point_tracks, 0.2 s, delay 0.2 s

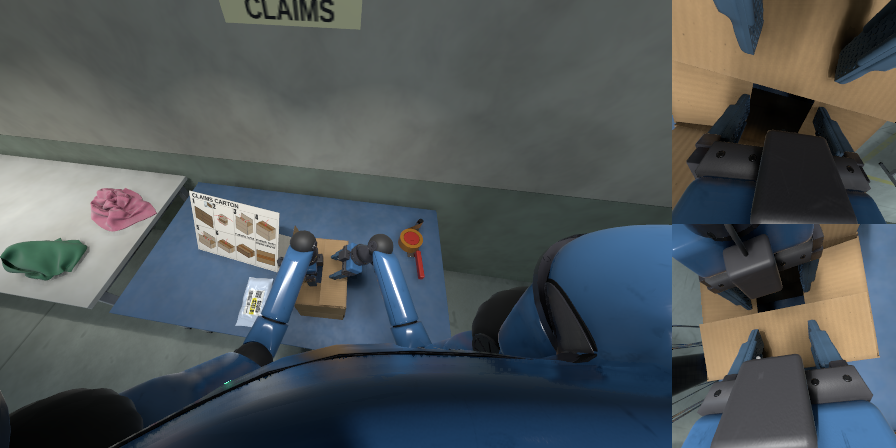R -5 157 818, -61 40 68, 7 -83 56, 66. L -86 175 843, 4 54 84, 3 84 -54, 92. Base. Head -12 56. Camera 980, 0 -56 -83
0: (356.0, 255.9, 0.737)
1: (332.8, 277.2, 0.794)
2: (334.6, 255.2, 0.842)
10: (307.7, 256.6, 0.742)
11: (311.8, 284.4, 0.813)
12: (312.4, 255.9, 0.873)
base: (0.000, 0.000, 0.000)
head: (-0.209, 0.979)

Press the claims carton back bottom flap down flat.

0: (356.3, 257.2, 0.745)
1: (333.7, 278.2, 0.803)
2: (335.4, 256.5, 0.851)
10: (302.0, 250.9, 0.708)
11: (311.9, 274.1, 0.795)
12: (306.2, 249.4, 0.837)
